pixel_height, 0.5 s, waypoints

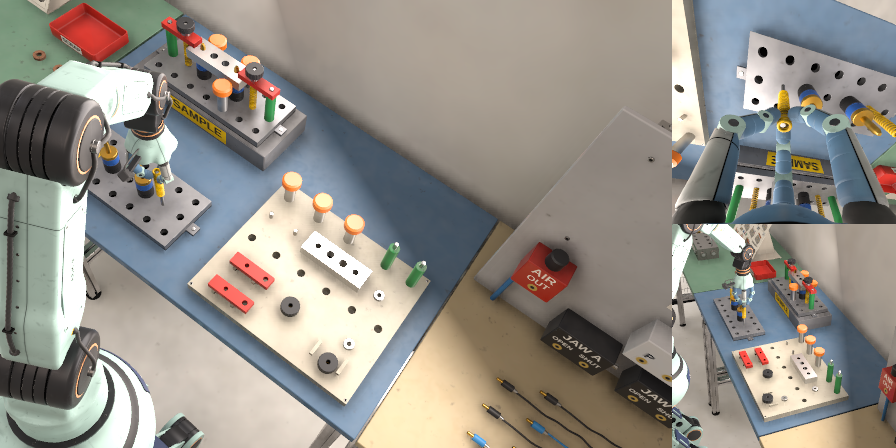R -207 1030 682, 0 100 2, -64 -1 76, 12, tips 0 -13 147, 13 7 146, -12 6 147. Base. Camera 1149, 14 86 50, 99 -16 0

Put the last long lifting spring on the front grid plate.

R159184078501500500488t500511495i487496494m514493492 B500500500
